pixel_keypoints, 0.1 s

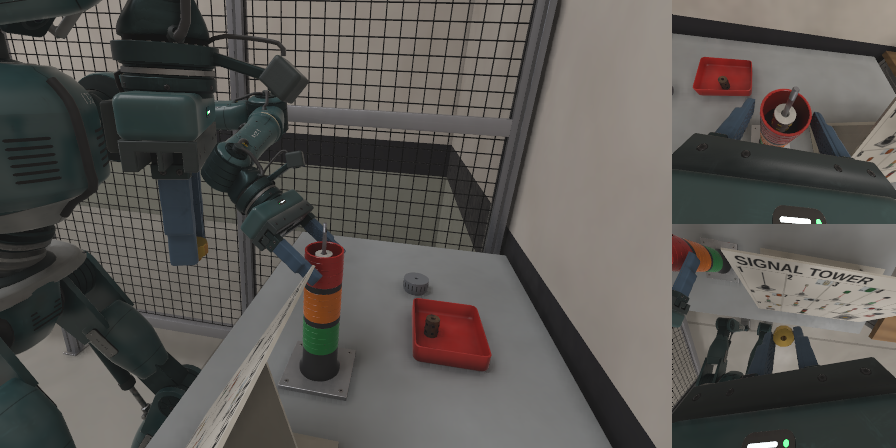R -126 14 315, -5 93 37, 19 37 -91, 27. L -17 57 548, 72 69 -8, -40 32 -86, 78. Base. Camera 1217, 5 -93 -36

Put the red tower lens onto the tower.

R335301499354516462350530540 L430472501 B500500500
